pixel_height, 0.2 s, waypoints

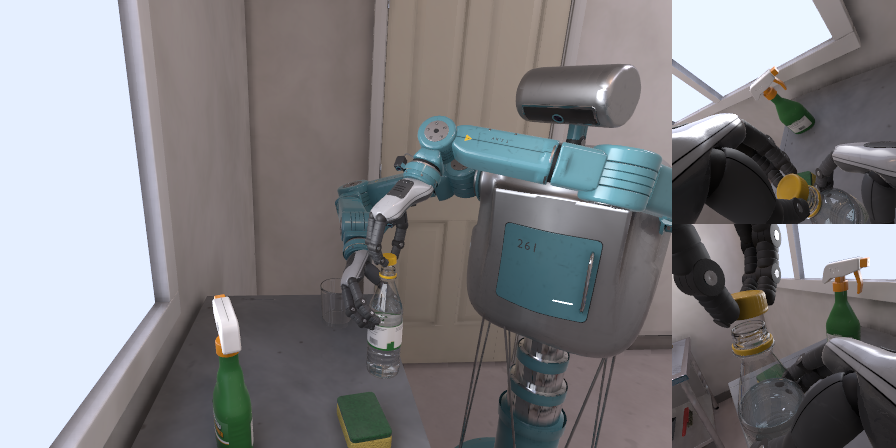R 95 390 696, 57 61 -55, -69 -1 -72, 54, tips 15 11 124, 22 80 125, 4 81 125. L 96 275 696, 0 100 0, 74 0 67, 23, tips 15 -28 124, 21 -66 125, 4 -66 124. Camera 511, 1 30 95, 100 -2 0

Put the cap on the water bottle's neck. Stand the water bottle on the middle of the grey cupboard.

R383312122500500500485t503532493i499478496m500487497 L387255234500500500485t503471489i499521493m500509497
